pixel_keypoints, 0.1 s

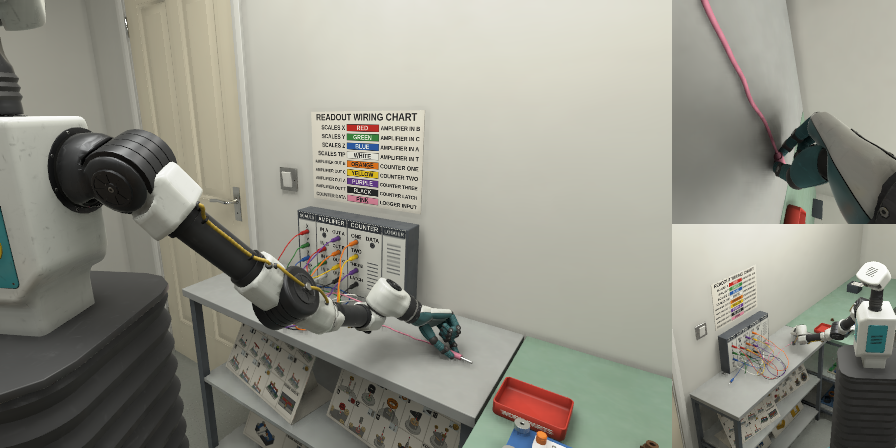R 285 315 997, 52 82 -25, 70 -24 67, 0, tips 14 37 124, 15 60 126, 6 44 70, -10 40 62, -21 40 56. Base. Camera 595, -2 -96 -28

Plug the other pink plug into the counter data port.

R586625499612691499616686499t502517494i504480492m500500497r500500497l500500499 B500500500
